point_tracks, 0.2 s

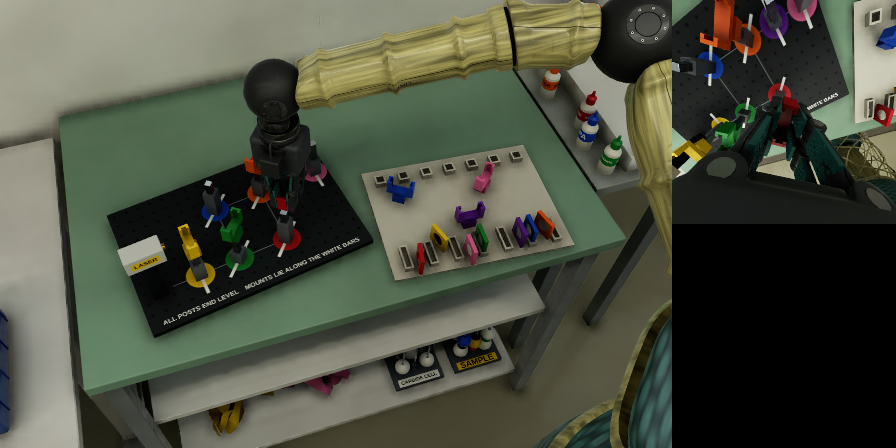R -83 -54 1139, 2 58 81, 95 25 -20, 17. Camera 1849, -1 -58 -81
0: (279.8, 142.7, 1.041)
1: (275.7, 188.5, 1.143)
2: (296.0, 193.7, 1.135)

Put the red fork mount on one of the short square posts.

0: (274.2, 146.6, 1.045)
1: (271.3, 191.9, 1.146)
2: (288.9, 196.4, 1.140)
